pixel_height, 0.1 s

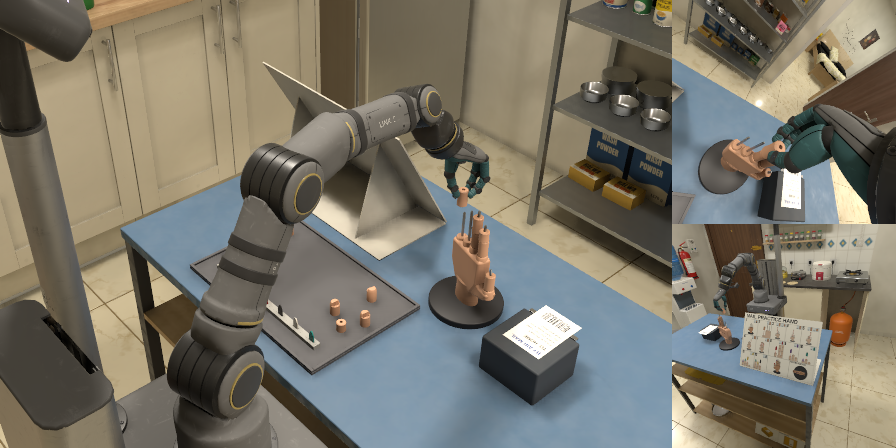R 214 854 1247, -1 100 0, 94 1 34, 10, tips 13 26 104, 20 49 105, 5 49 105. Base. Camera 1111, 0 59 80, 100 0 0

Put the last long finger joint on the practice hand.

R474187254501494500490t500507498i499496499m500496498 B500500500
